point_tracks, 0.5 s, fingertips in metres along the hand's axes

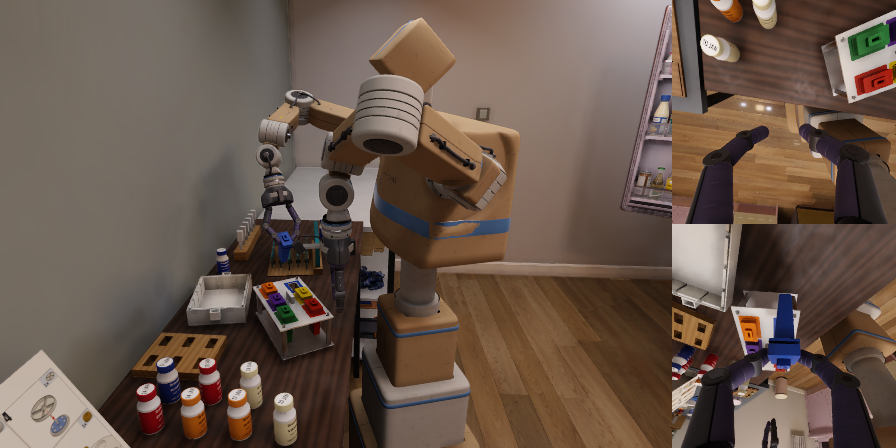R -145 40 1246, 20 98 -3, 89 -17 42, 26, tips 0 -22 145, 0 20 146. L 3 157 905, 1 94 35, -11 -35 93, 34, tips 0 26 146, 0 -25 146. Base. Camera 683, -1 -94 -35
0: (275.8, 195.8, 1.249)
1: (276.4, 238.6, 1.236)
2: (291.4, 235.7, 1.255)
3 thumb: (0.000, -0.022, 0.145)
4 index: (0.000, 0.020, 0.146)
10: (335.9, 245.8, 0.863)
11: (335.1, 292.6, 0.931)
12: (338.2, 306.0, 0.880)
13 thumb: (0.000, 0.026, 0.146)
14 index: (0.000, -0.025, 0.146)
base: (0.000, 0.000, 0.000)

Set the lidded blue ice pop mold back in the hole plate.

0: (279.3, 212.3, 1.249)
1: (285.8, 251.4, 1.201)
2: (296.3, 249.3, 1.214)
3 thumb: (0.000, -0.005, 0.139)
4 index: (0.000, -0.004, 0.136)
10: (335.9, 245.7, 0.863)
11: (335.1, 292.5, 0.931)
12: (338.2, 306.0, 0.880)
13 thumb: (0.000, 0.025, 0.146)
